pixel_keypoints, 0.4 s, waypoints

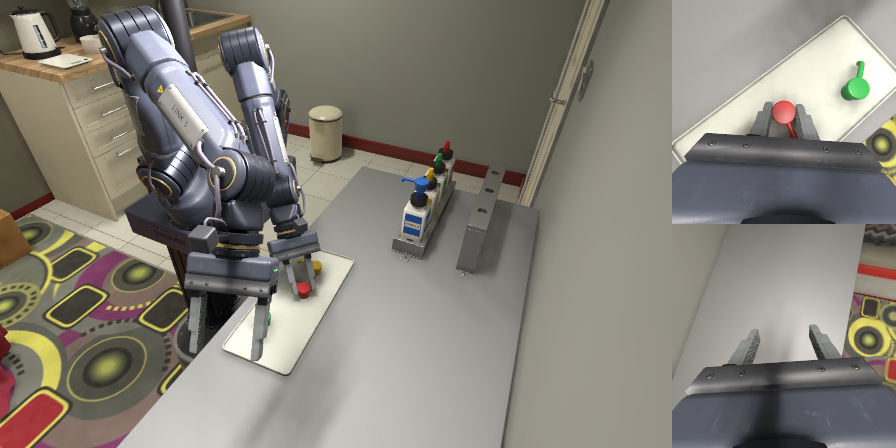R -144 161 534, -9 100 0, -99 -9 10, 72. L -76 146 937, 23 97 6, -92 23 -31, 33. Base. Camera 722, 0 -79 -62

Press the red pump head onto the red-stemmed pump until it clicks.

R399546500 L456509492464587497471582487 B500500500
